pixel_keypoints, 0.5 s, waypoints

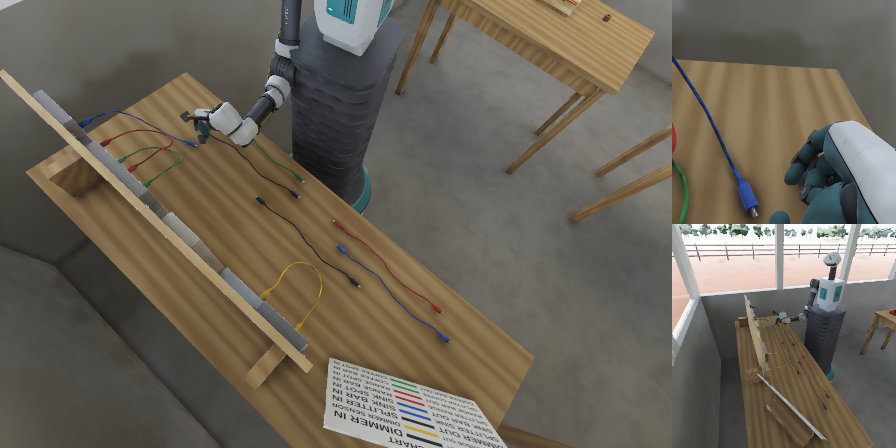R -475 -306 1101, -50 48 72, -40 -87 31, 13, tips 17 27 106, 17 67 108, 7 44 74, -10 41 66, -22 39 59. Base. Camera 1009, 11 -38 -92

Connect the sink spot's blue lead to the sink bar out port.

R359316508363369503353359499t500499501i499500500m500500500r500500500l501501500 B500500500
